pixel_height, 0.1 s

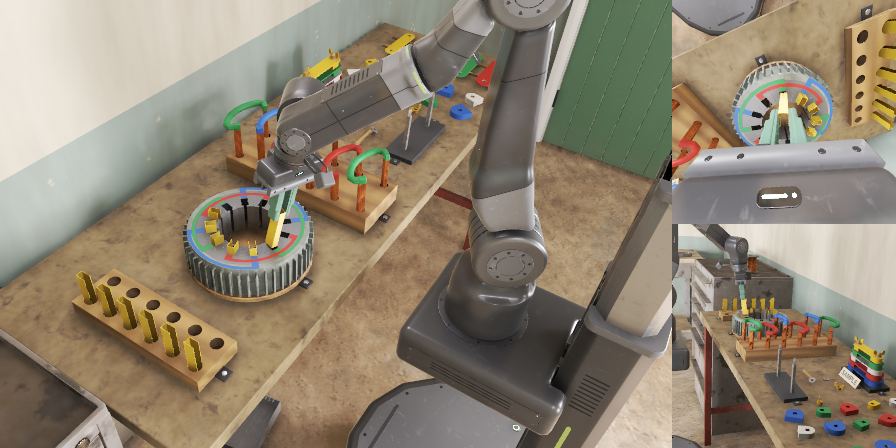R -67 719 818, -19 98 1, -73 -13 -67, 13. Base. Camera 891, 3 67 74, 100 -5 0

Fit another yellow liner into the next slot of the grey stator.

R278211169500500500497 B500500500
